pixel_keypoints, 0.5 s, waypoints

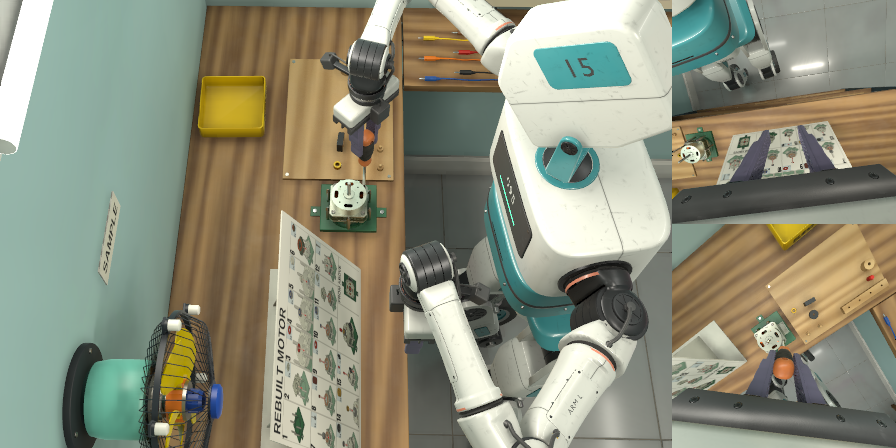R 56 -160 1614, 0 46 89, 70 -63 33, 31. L 128 179 1366, 0 46 89, -2 89 -46, 51. Base. Camera 1578, -1 -46 -89

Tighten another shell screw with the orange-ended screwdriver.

R530325501518379506539377496 L581617500 B500500500
